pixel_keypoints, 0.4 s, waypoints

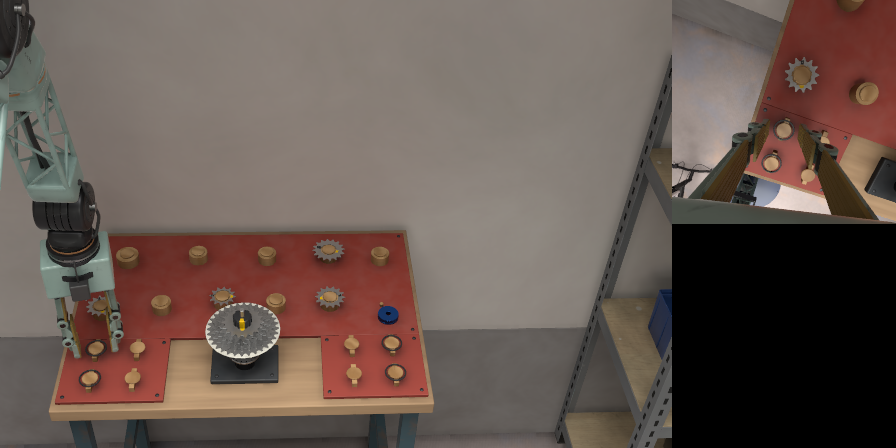R -468 226 1723, -3 76 65, 97 -14 21, 57. Base. Camera 1343, 3 -76 -65

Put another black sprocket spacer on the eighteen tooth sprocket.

R250607500246675502273669498
